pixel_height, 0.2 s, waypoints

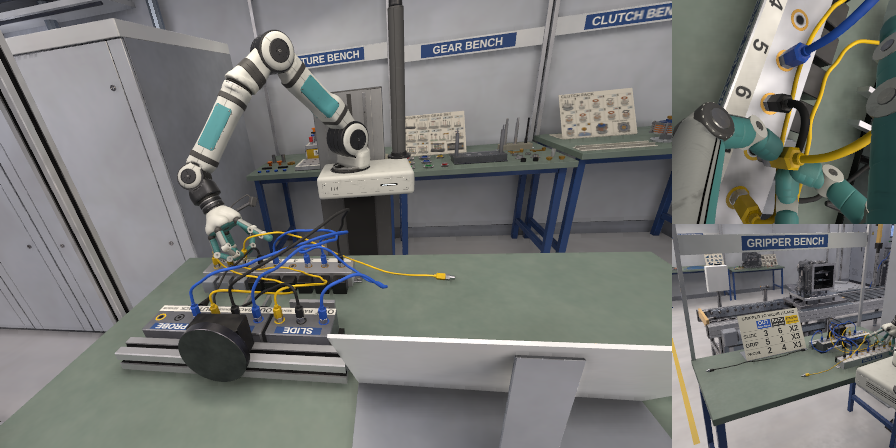R -293 390 720, 45 83 -35, -60 -1 -80, 11, tips 0 -15 133, 100 -32 140, 6 10 131, -5 12 132, -90 -29 145. Base. Camera 473, -4 41 91, 99 11 0

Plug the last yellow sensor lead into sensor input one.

R244256081500500499490t500511491i500500500m495493494r504491493l500500500 B500500500
